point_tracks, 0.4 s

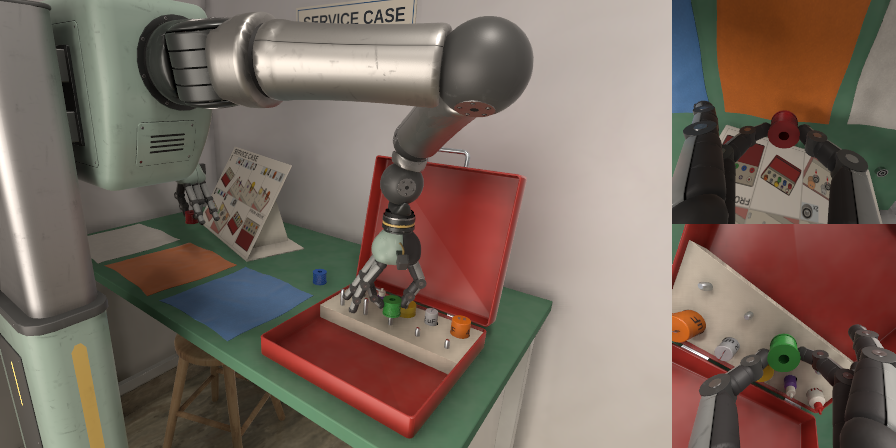R 110 149 817, -3 95 30, -100 -1 -6, 27, tips 0 -23 144, 23 79 145, 0 21 146, -23 87 141. L -406 -33 1169, -3 95 31, -78 -21 58, 27, tips 0 24 145, 23 -84 143, 0 -21 146, -23 -84 143. Base. Camera 481, 2 -95 -31
0: (396.0, 241.8, 0.781)
1: (403.2, 299.4, 0.819)
2: (379.3, 299.4, 0.816)
3: (0.000, -0.023, 0.144)
4: (0.023, 0.079, 0.145)
5: (0.000, 0.021, 0.146)
6: (-0.023, 0.087, 0.141)
10: (186.5, 168.8, 1.132)
11: (185.2, 209.7, 1.183)
12: (195.0, 213.0, 1.155)
13: (0.000, 0.024, 0.145)
14: (0.023, -0.084, 0.143)
15: (0.000, -0.021, 0.146)
16: (-0.023, -0.084, 0.143)
base: (0.000, 0.000, 0.000)

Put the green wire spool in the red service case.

0: (395.4, 250.2, 0.786)
1: (398.9, 307.2, 0.823)
2: (382.6, 307.1, 0.821)
3: (0.000, -0.016, 0.142)
5: (0.000, 0.010, 0.143)
6: (-0.023, 0.089, 0.140)
10: (186.4, 168.8, 1.132)
11: (186.6, 210.2, 1.178)
12: (193.5, 212.4, 1.159)
13: (0.000, 0.016, 0.143)
14: (0.023, -0.089, 0.140)
15: (0.000, -0.010, 0.143)
16: (-0.023, -0.089, 0.140)
